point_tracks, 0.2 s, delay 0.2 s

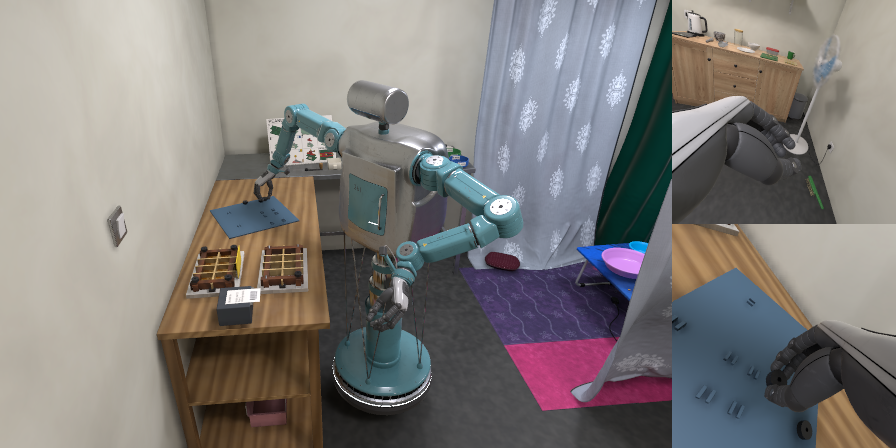R -355 -131 2266, 1 88 47, -92 19 -33, 17, tips 15 29 124, 24 60 125, 6 61 125. L 99 258 1218, -75 66 -1, -38 -43 82, 13, tips 15 -33 124, 21 -61 125, 4 -61 125. Base. Camera 1020, -1 -88 -47
0: (261.5, 174.1, 2.210)
1: (267.3, 195.9, 2.272)
2: (260.0, 197.2, 2.260)
3: (0.015, 0.029, 0.124)
4: (0.024, 0.060, 0.125)
5: (0.006, 0.061, 0.125)
10: (405.8, 290.0, 1.219)
11: (369.4, 315.9, 1.232)
12: (375.0, 323.4, 1.205)
13: (0.015, -0.033, 0.124)
14: (0.021, -0.061, 0.125)
15: (0.004, -0.061, 0.125)
base: (0.000, 0.000, 0.000)

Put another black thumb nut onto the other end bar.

0: (258.5, 179.2, 2.136)
1: (262.3, 201.6, 2.200)
2: (259.0, 203.2, 2.185)
3: (0.017, 0.047, 0.118)
4: (0.023, 0.052, 0.122)
5: (0.006, 0.053, 0.122)
10: (405.8, 290.0, 1.219)
11: (369.4, 315.9, 1.232)
12: (374.9, 323.3, 1.205)
15: (0.004, -0.060, 0.125)
